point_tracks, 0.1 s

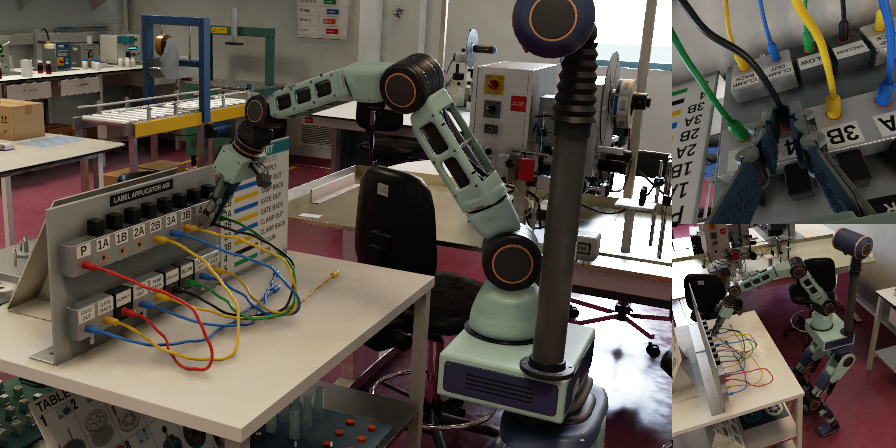R -274 -16 1855, -47 76 45, -46 22 -86, 13. Base. Camera 678, 3 -97 -26
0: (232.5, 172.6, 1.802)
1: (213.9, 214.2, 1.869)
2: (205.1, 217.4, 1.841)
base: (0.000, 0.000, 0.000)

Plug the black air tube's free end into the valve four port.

0: (228.3, 172.5, 1.806)
1: (208.0, 213.2, 1.872)
2: (200.7, 215.8, 1.849)
